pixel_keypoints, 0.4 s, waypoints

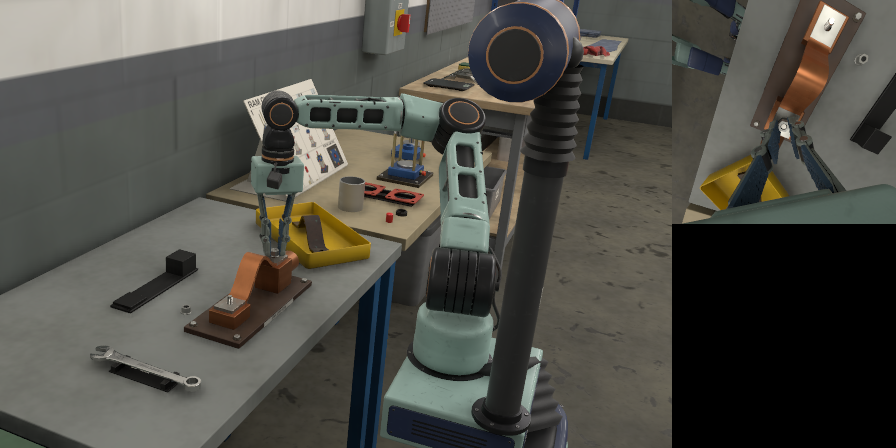R -126 43 1498, -7 93 37, -96 4 -27, 16. Base. Camera 704, 7 -93 -37

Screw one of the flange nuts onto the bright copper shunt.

R440447500445530498430529503 B500500500
